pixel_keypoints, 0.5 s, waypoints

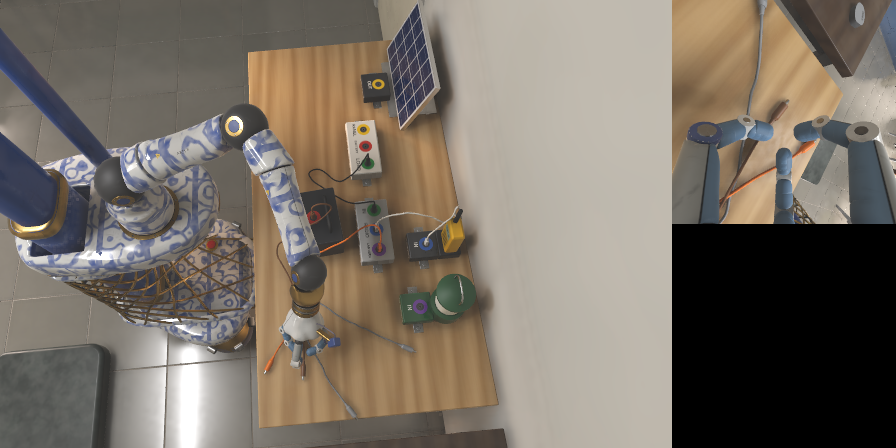R -82 308 1157, -10 83 55, -94 9 -32, 25, tips 0 -21 133, 18 10 132, -18 10 133. Base. Camera 2034, -2 -38 -93

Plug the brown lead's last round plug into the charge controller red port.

R463652529475701528456714524t500500500i500500500m500500500 B500500500
